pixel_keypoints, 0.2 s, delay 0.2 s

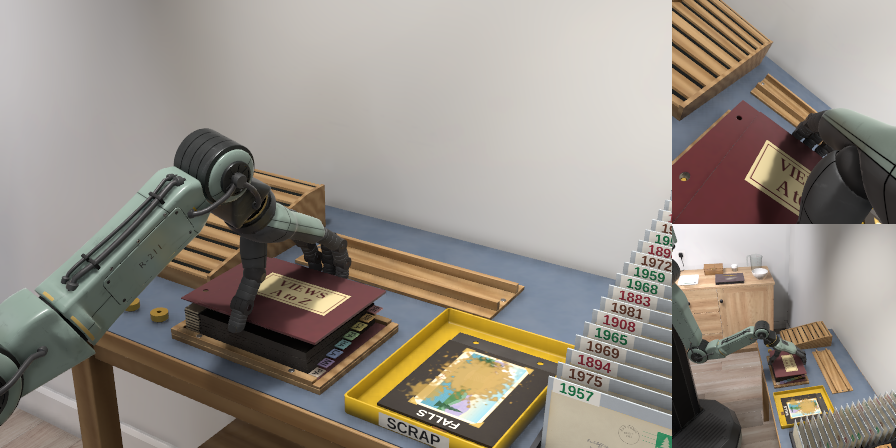R -72 97 1284, 3 91 41, 58 -35 73, 115, tips 19 -31 137, 27 143 137, 5 143 139, -17 143 135. Base. Camera 666, -2 -91 -41

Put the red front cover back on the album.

R439489502t500505502i500497501m500496501r500499500 B500500500
